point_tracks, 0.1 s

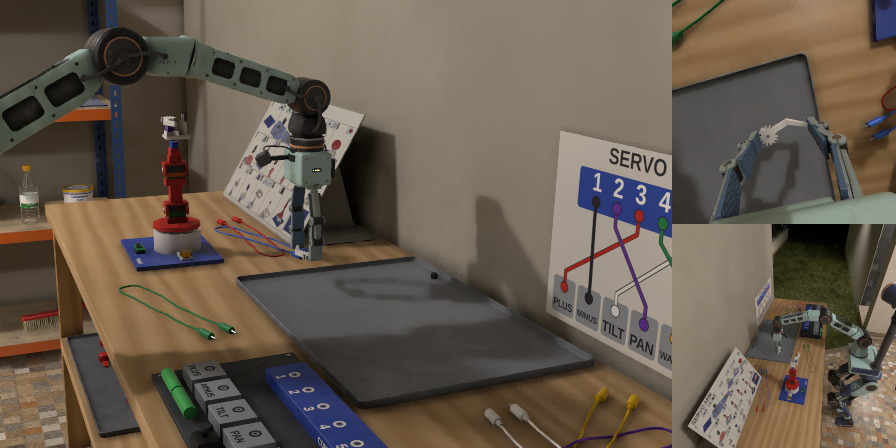R -56 39 1636, -2 97 25, -40 -23 89, 78. Base. Camera 540, 1 -97 -25
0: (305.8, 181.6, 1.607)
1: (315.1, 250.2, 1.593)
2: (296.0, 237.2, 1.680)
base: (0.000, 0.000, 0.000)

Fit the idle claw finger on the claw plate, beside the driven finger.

0: (296.5, 159.6, 1.608)
1: (310.4, 226.7, 1.606)
2: (281.5, 217.2, 1.671)
